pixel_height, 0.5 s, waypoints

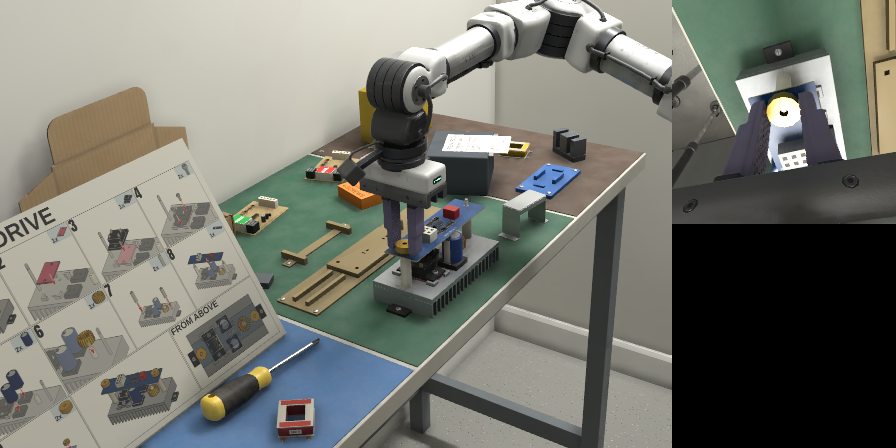R 52 593 1081, 0 100 0, -77 0 64, 25. Base. Camera 697, -3 46 89, 100 7 0

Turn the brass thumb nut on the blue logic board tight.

R403240104500632500489 B500500500
